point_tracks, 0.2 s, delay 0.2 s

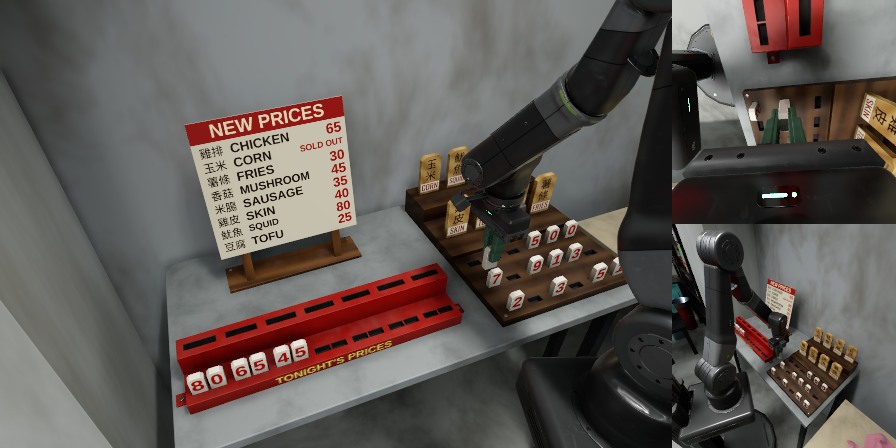R 310 57 873, 6 79 61, -33 -56 76, 11. Base. Camera 685, -5 -79 -61
0: (500.8, 202.5, 0.800)
1: (495.3, 256.6, 0.861)
2: (485.9, 247.1, 0.884)
base: (0.000, 0.000, 0.000)

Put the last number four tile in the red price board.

0: (453.5, 218.0, 0.771)
1: (449.3, 271.0, 0.836)
2: (443.8, 264.4, 0.852)
